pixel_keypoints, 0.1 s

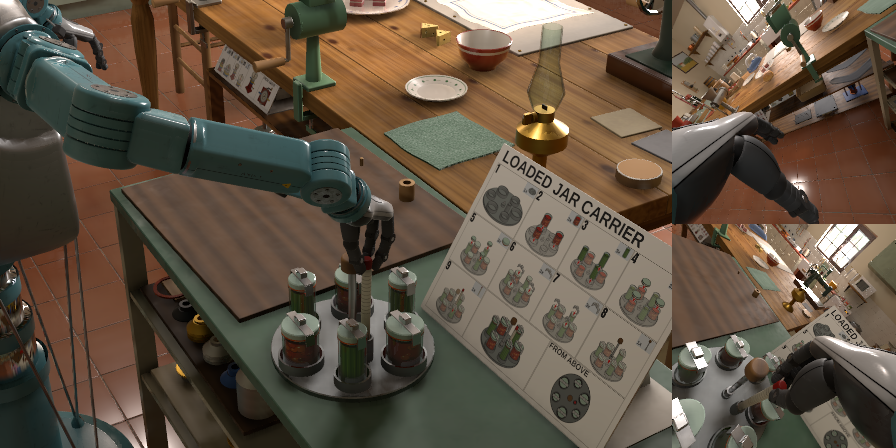R 44 55 1547, 1 85 52, 65 -40 64, 7, tips 15 34 124, 24 56 125, 6 56 125. L -538 -319 2268, 1 85 52, -55 44 -71, 96, tips 15 12 123, 21 -106 124, 4 -106 125. Base. Camera 1036, -1 -85 -52

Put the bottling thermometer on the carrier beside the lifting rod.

R529454502525565503533556500t500512496i498494498m500494497
